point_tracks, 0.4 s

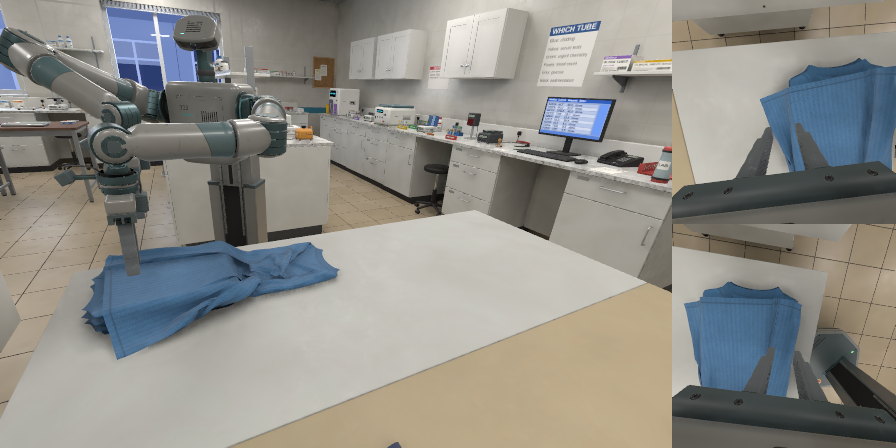R -556 -35 927, -4 92 39, -42 -37 83, 35. L -442 87 712, -7 93 37, -48 -36 80, 42. Base. Camera 555, 4 -92 -38
0: (130.9, 169.2, 0.880)
1: (138.6, 214.1, 0.904)
2: (140.0, 207.6, 0.949)
10: (123.3, 211.3, 0.668)
11: (132.7, 256.7, 0.737)
12: (132.2, 269.6, 0.687)
base: (0.000, 0.000, 0.000)

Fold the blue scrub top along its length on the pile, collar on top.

0: (125.9, 170.5, 0.874)
1: (133.8, 215.7, 0.897)
2: (135.4, 209.2, 0.942)
10: (124.9, 235.8, 0.665)
11: (127.9, 280.7, 0.726)
12: (130.4, 294.5, 0.680)
